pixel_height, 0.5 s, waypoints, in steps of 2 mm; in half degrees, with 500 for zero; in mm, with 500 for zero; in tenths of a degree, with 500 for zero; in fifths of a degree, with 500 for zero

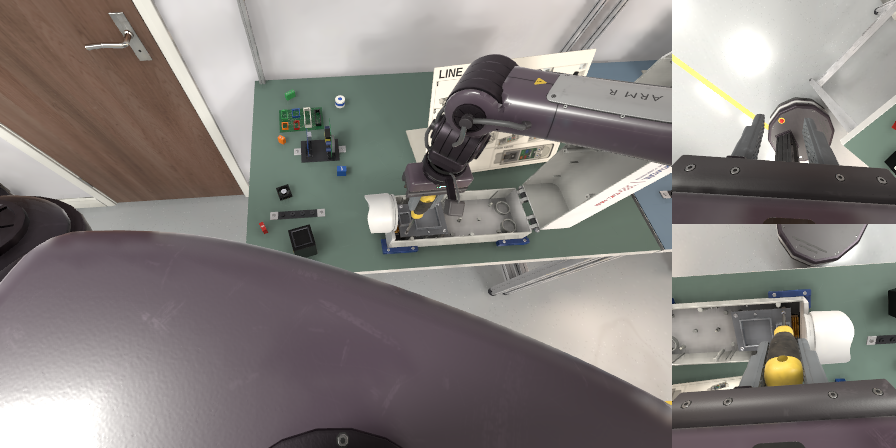R 184 550 292, 0 100 -1, -99 0 -10, 31. L -485 546 175, 0 100 -1, 76 0 64, 44. Base. Head 20 66. Camera 1600, 0 91 40, 100 0 0

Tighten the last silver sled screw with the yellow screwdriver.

R420203526500383501469 L087254527 B500500500
